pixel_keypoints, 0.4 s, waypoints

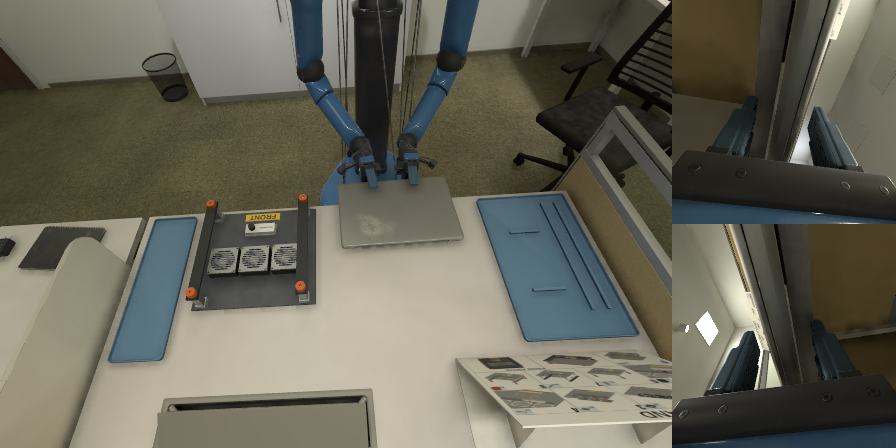R 122 -107 1079, 15 81 -57, 6 57 82, 56. L 250 -115 1076, -5 82 -57, -6 -57 -82, 56. Base. Camera 1598, -6 -56 -83

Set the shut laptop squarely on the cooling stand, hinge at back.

R529412500536446520535454483 L572407499575441516574452486 B500500500
